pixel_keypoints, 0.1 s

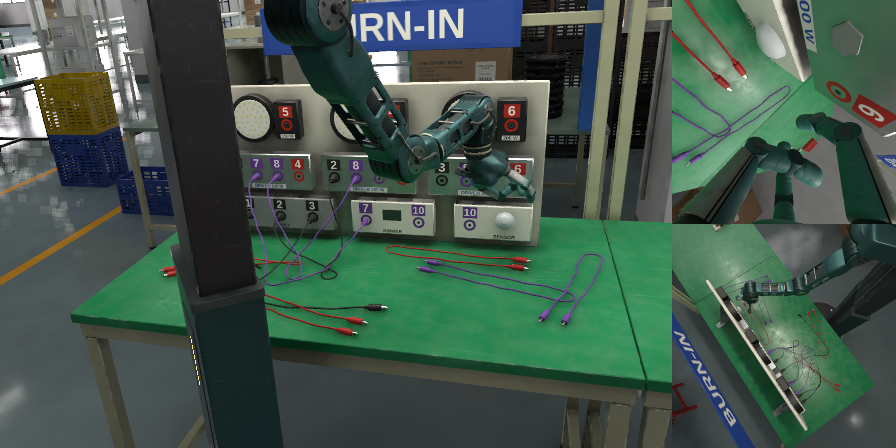R 425 -59 1373, 75 57 34, 65 -73 -20, 37, tips 0 30 106, 22 13 152, -22 12 153. Base. Camera 676, -7 -92 -39

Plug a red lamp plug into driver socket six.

R648430508671492508691461507t500500500i499499500m500500500 B500500500
